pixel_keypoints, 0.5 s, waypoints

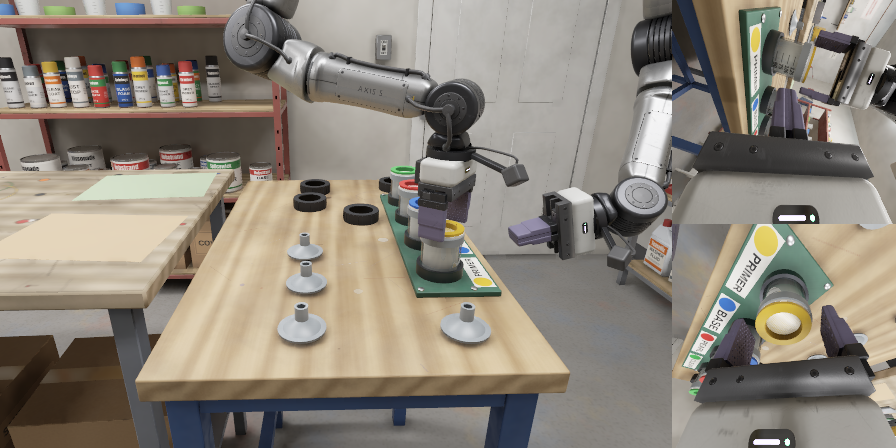R 167 -3 682, 0 93 37, -58 30 -75, 83. L 290 17 697, -97 25 7, -26 -89 -37, 0. Base. Camera 1210, 0 -93 -37

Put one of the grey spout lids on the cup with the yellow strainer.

R617363471621469472595497474 L758487500681504499683525501 B500500500
